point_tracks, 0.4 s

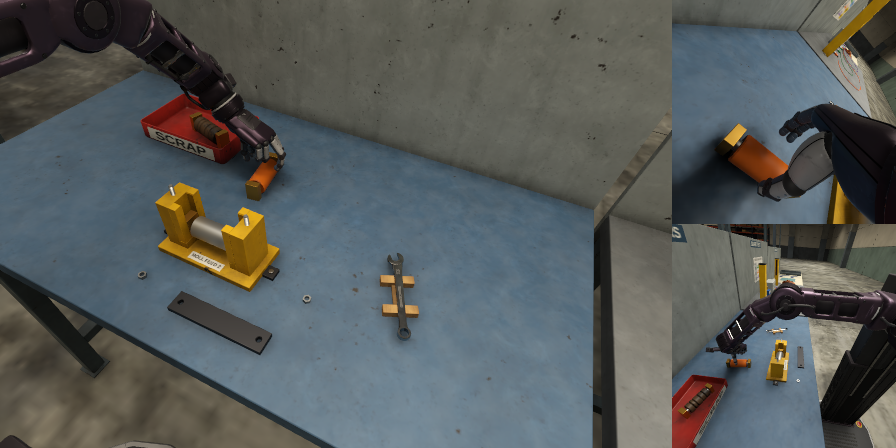R -156 -135 822, -5 69 72, 96 24 -16, 58, tips 13 4 105, 20 75 105, 6 75 105, -8 34 56, -18 33 50. Base. Camera 573, 5 -69 -72
0: (255.8, 108.2, 0.735)
1: (244.4, 155.4, 0.828)
2: (278.6, 163.3, 0.815)
3: (0.013, 0.004, 0.105)
4: (0.020, 0.075, 0.105)
5: (0.006, 0.075, 0.105)
6: (-0.008, 0.034, 0.056)
7: (-0.018, 0.033, 0.050)
base: (0.000, 0.000, 0.000)

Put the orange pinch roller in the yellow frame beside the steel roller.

0: (258.0, 125.2, 0.763)
1: (247.0, 169.0, 0.856)
2: (279.5, 176.9, 0.843)
3: (0.013, 0.006, 0.105)
4: (0.020, 0.073, 0.105)
5: (0.006, 0.072, 0.105)
6: (-0.008, 0.034, 0.055)
